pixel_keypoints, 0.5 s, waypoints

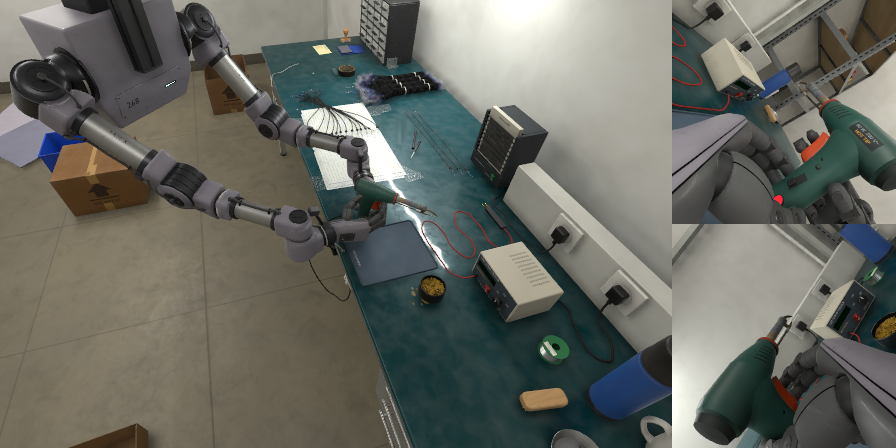R 89 -56 982, 42 -68 60, 91 36 -22, 50, tips 15 17 125, 24 85 125, 5 80 125, -11 40 65, -27 38 59. L 83 -39 1023, -43 61 -66, -89 -40 22, 30, tips 15 -24 124, 22 -69 126, 5 -68 125, -13 -68 121, -31 -62 109. Base. Camera 1603, 0 -68 -73

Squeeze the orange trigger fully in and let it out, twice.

R514513500524463497539472503t501523495i499486499m500486497r500500495l500500496 L543444500523475498534482501t503463485i498523492m500510497r500504499l500500500 B500500500
